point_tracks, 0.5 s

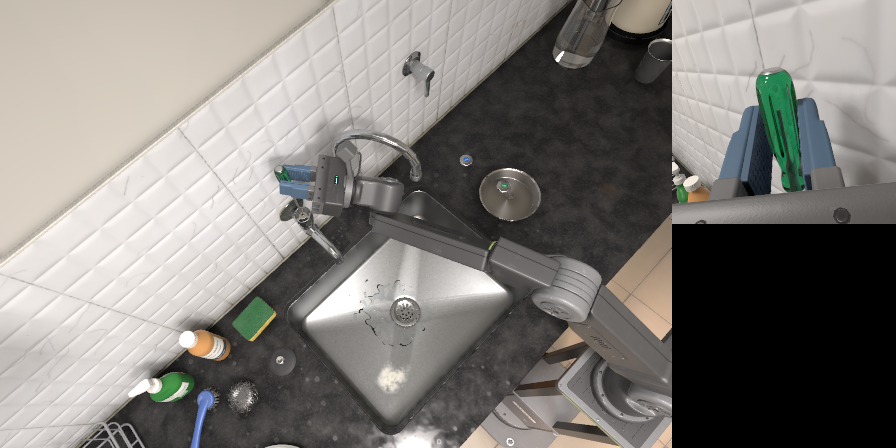R -88 -79 767, -99 -13 -7, 10 -92 37, 21. Camera 1914, -14 -38 -91
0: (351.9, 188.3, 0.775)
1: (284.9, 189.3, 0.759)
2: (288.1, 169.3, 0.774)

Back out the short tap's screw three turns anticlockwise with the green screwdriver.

0: (342.2, 216.5, 0.757)
1: (283.1, 185.4, 0.764)
2: (289.4, 176.8, 0.769)
